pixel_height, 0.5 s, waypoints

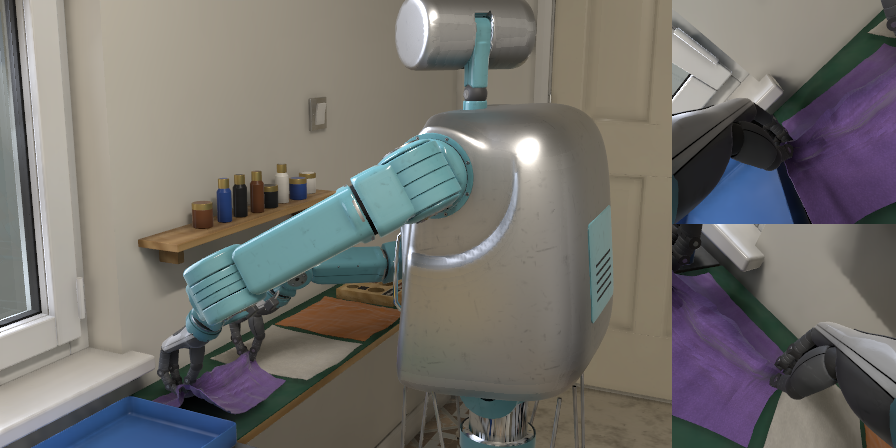R -185 620 1595, 1 100 0, -88 0 47, 0, tips 16 38 123, 22 51 125, 4 54 124. L -283 617 1422, 1 100 -1, 88 -1 -47, 0, tips 16 -48 121, 20 -62 125, 4 -57 123. Base. Camera 678, 0 21 98, 100 1 0

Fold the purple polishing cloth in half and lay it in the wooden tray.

R247338092500501500500t502524490i497483492m500492496 L185370094501500501501t502484492i500516494m501503498 B500500500
